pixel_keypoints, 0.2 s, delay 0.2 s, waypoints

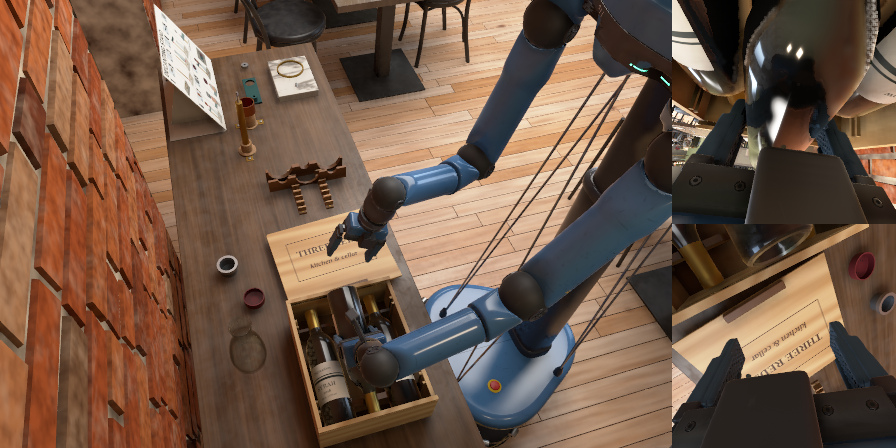R 34 70 1313, -36 61 70, -93 -17 -33, 91. L 44 266 1245, -18 -5 98, -96 22 -17, 73. Base. Camera 1264, 0 -61 -79

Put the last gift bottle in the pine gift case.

R534553444536582461493587455 L530692508501677508534663506 B500500500
